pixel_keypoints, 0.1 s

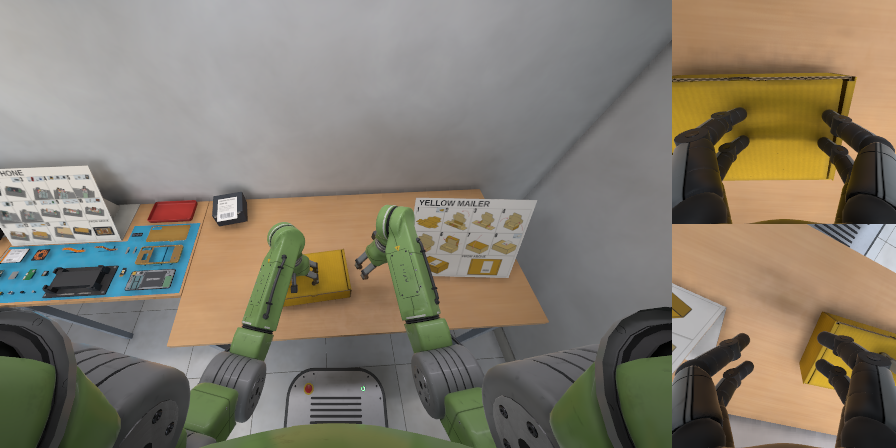R 126 129 785, -4 52 85, -90 36 -26, 75, tips 19 -46 146, 18 45 146, -18 46 147, -18 -46 147. L -124 181 828, 0 56 83, -99 9 -6, 83, tips 18 50 147, 18 -50 147, -18 -50 147, -18 50 146. Base. Head 0 55. Camera 870, 0 -57 -82

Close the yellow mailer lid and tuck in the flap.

R540529508543546506522565505t500506500i500494500m500495500r500506500 L455553485443579485477575486t500500500i500500500m500500500r500500500 B500500500
